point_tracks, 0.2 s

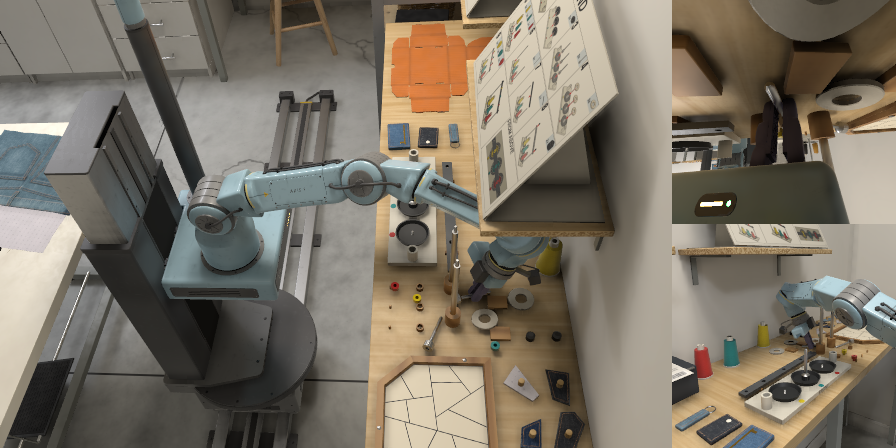R 298 149 1342, -31 68 67, 24 73 -64, 7. Base. Camera 1169, -10 -63 -77
0: (502.8, 257.1, 1.262)
1: (472.7, 288.3, 1.351)
2: (477.5, 298.4, 1.334)
base: (0.000, 0.000, 0.000)

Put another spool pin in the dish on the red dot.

0: (502.9, 256.1, 1.258)
1: (473.4, 288.7, 1.344)
2: (477.1, 296.5, 1.331)
